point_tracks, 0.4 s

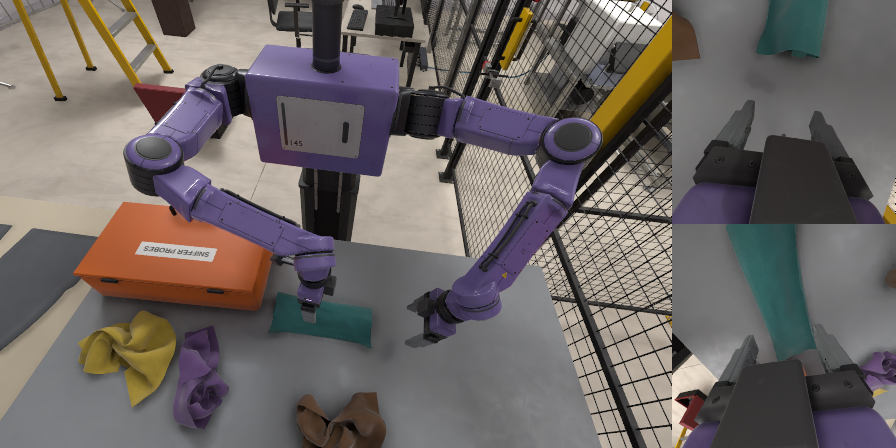R -51 185 745, -5 62 78, -23 76 -61, 81. L 191 249 759, -41 52 75, 19 -75 63, 80. Base. Camera 1657, 4 -62 -78
0: (313.4, 275.4, 0.651)
1: (319.4, 281.2, 0.776)
2: (308.0, 319.2, 0.715)
10: (445.2, 308.9, 0.669)
11: (413.1, 305.4, 0.790)
12: (411.6, 344.3, 0.727)
base: (0.000, 0.000, 0.000)

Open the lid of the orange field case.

0: (280.5, 275.3, 0.590)
1: (298.4, 282.7, 0.714)
2: (271.7, 321.6, 0.655)
10: (438.2, 310.7, 0.627)
11: (413.2, 311.8, 0.748)
12: (407.5, 345.5, 0.694)
